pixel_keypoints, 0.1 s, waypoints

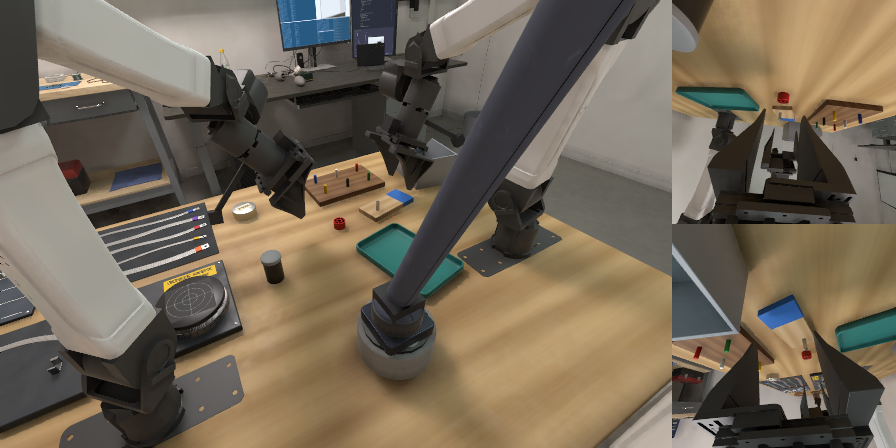R 146 -103 682, -34 84 42, 37 53 -76, 73. L -76 -32 576, 64 44 63, -36 -55 75, 46. Camera 385, -6 -81 -59

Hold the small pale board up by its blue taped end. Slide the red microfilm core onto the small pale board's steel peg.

R589351500554418500576443500 L419423526466459519476484520
